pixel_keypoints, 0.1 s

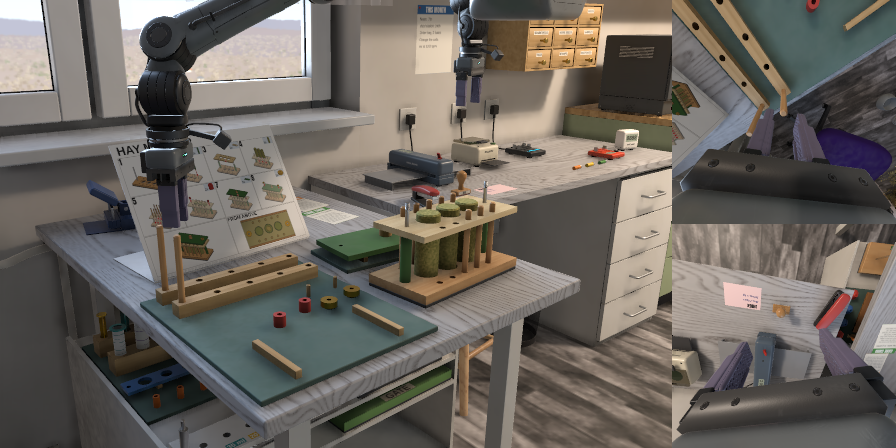R 390 -365 1844, 0 95 30, -57 25 -78, 94. L -274 -12 1065, 0 95 30, -10 30 -95, 30. Base. Camera 1253, 0 -95 -30

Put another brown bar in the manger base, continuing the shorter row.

L333391502 B500500500
